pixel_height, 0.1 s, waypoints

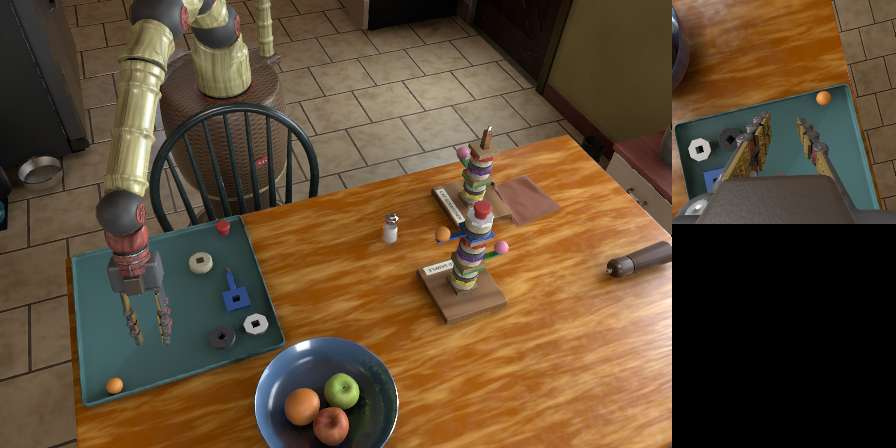R -364 1018 644, 5 95 -30, -99 0 -16, 42. Base. Camera 1130, 1 73 68, 100 -1 0

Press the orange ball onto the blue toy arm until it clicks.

R112362085503498501500 B500499500
